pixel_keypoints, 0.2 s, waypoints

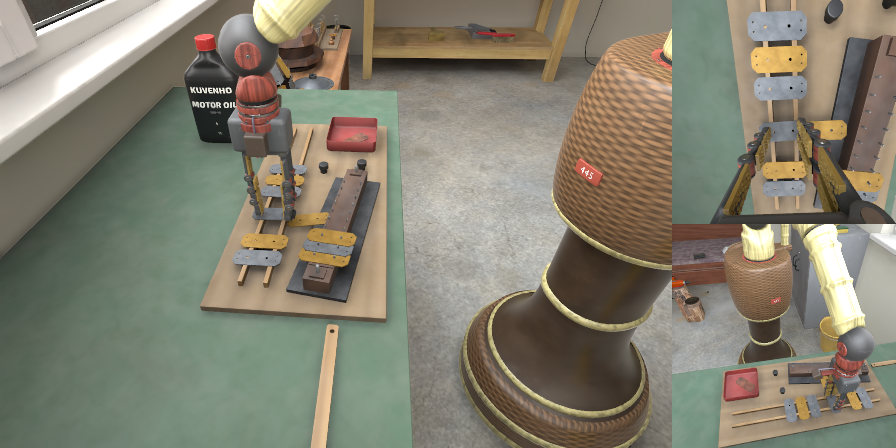R -115 -36 748, 2 76 65, 100 4 -9, 42. Camera 504, -2 -76 -65

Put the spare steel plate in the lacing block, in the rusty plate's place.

R427372494409458497463461493
